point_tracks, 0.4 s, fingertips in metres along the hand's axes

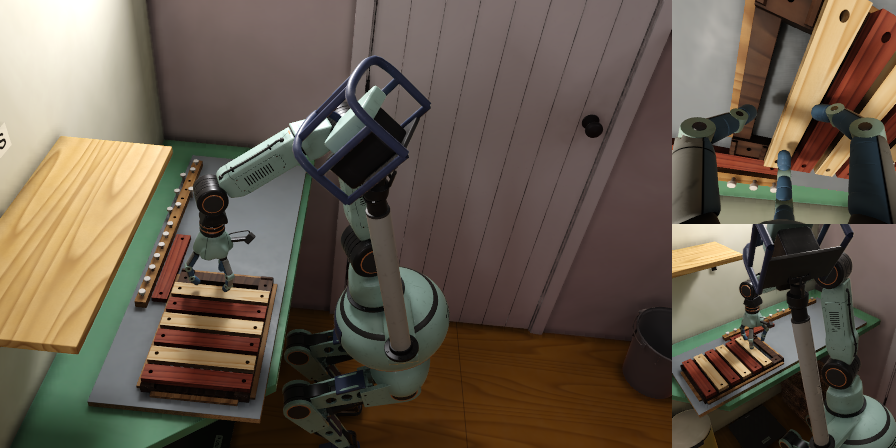R -305 135 1621, -7 80 59, -26 56 -79, 71, tips 0 -43 147, 38 22 147, -38 22 147. Base. Camera 1262, 6 -76 -65
0: (211.9, 239.2, 1.550)
1: (220.9, 265.5, 1.657)
2: (206.3, 288.2, 1.585)
3 thumb: (0.000, -0.043, 0.147)
4 index: (0.038, 0.022, 0.147)
5 middle: (-0.038, 0.022, 0.147)
base: (0.000, 0.000, 0.000)

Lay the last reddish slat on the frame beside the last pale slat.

0: (207.1, 229.1, 1.579)
1: (220.5, 255.5, 1.686)
2: (197.3, 274.9, 1.623)
